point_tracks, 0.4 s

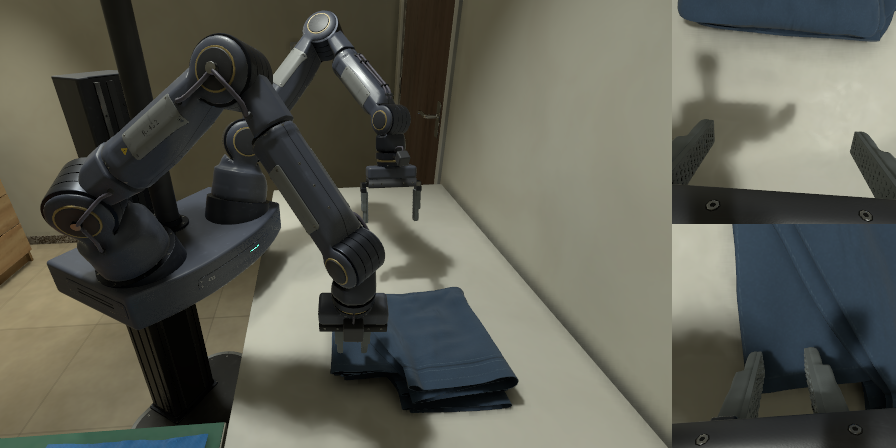R 29 219 685, 1 77 64, 100 0 -2, 32. L 131 -18 906, 3 97 24, -100 5 -6, 110. Base. Camera 1364, -1 -89 -46
0: (352.2, 302.0, 0.608)
1: (336.9, 343.7, 0.686)
2: (365.5, 343.8, 0.685)
10: (389.7, 165.1, 0.877)
11: (362.7, 216.8, 0.902)
12: (416.2, 214.3, 0.910)
base: (0.000, 0.000, 0.000)

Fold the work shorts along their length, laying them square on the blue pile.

0: (350.1, 288.9, 0.574)
1: (318.2, 332.3, 0.656)
2: (383.0, 333.9, 0.650)
10: (389.7, 165.2, 0.877)
11: (362.7, 216.8, 0.902)
12: (416.2, 214.3, 0.910)
